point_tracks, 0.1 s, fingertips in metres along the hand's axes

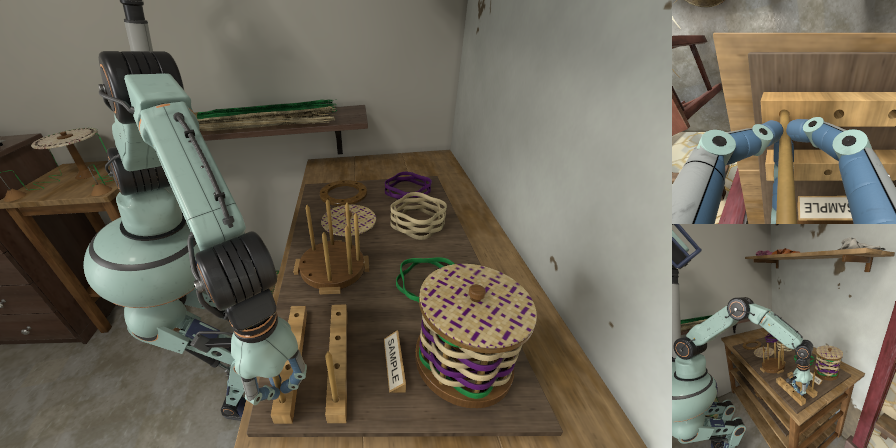R -93 260 529, 9 82 56, 53 -52 67, 5, tips 0 -10 146, 10 6 146, -9 5 146. Base. Camera 591, -9 -82 -56
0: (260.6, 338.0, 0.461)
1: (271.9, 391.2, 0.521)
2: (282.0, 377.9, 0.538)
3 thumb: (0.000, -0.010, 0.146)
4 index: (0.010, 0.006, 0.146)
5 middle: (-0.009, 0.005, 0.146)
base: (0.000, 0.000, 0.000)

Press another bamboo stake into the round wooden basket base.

0: (258.1, 330.6, 0.452)
1: (271.0, 384.3, 0.513)
2: (279.2, 373.7, 0.527)
3 thumb: (0.000, -0.002, 0.142)
4 index: (-0.001, 0.000, 0.140)
5 middle: (0.001, -0.001, 0.140)
